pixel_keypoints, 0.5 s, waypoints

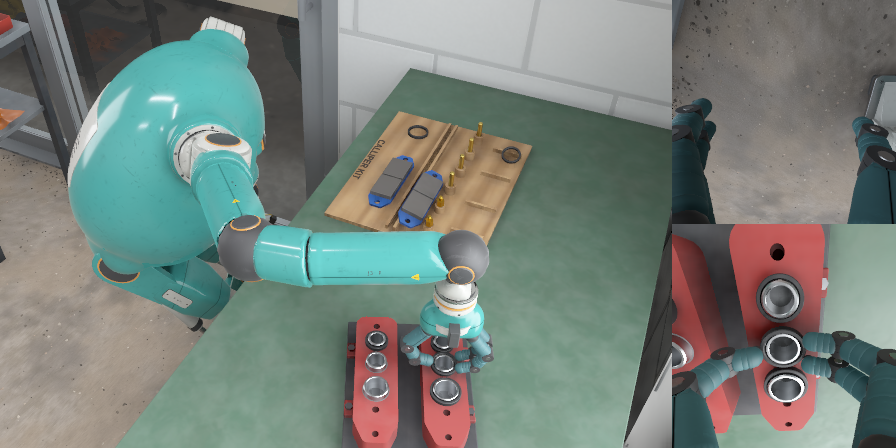R 167 216 1097, 1 74 68, 100 3 -5, 32, tips 0 -27 130, 12 23 131, -12 22 131. L -265 77 2266, 0 73 68, 7 68 -73, 126, tips 0 75 145, 12 -74 147, -12 -74 147. Base. Camera 1812, 0 -73 -68

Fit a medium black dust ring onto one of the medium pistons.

R615633501588708501625710501t500497500i500503500m500503500
